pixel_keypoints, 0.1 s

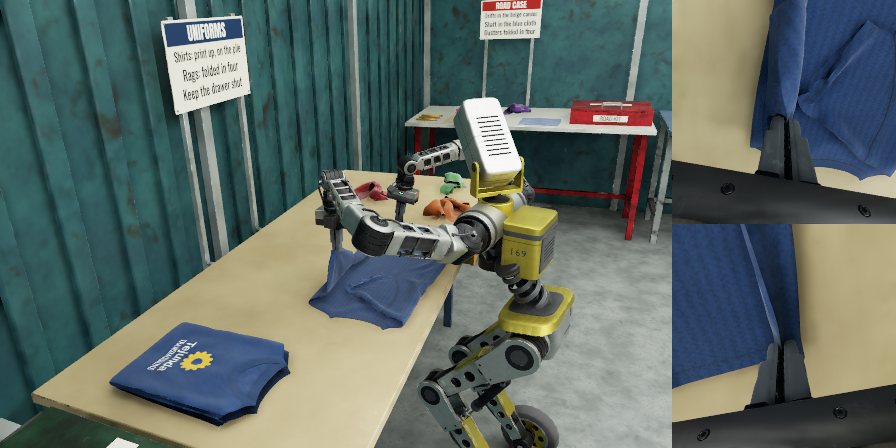R 240 -26 2050, -10 90 43, -88 -28 38, 4. L 4 69 1607, 6 93 36, 88 12 -45, 3. Base. Camera 1620, -5 -93 -37

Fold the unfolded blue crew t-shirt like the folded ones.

R567446499564490501561488498 L503481497508538498504537496 B500500500
